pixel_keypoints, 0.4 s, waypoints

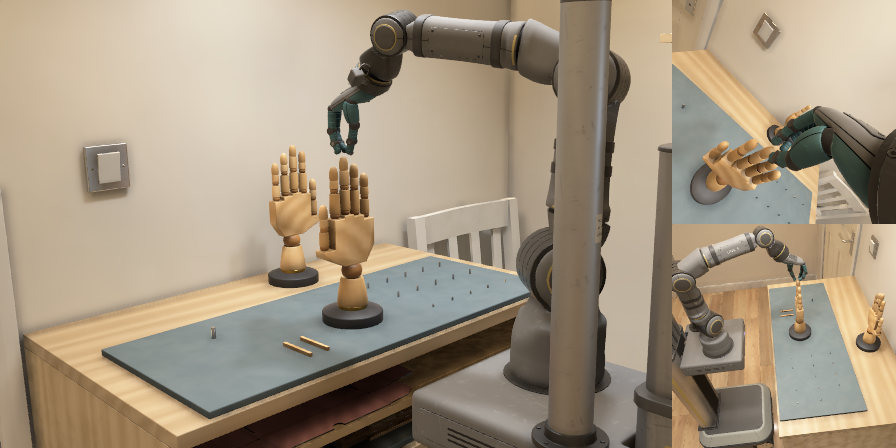R 16 -131 1316, 1 97 24, -66 -18 73, 8, tips 12 29 105, 21 49 106, 5 50 105. Base. Camera 474, -3 -98 -21

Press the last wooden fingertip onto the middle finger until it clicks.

R546234448561349436531344461t500479499i499522499m501522500 B500500500
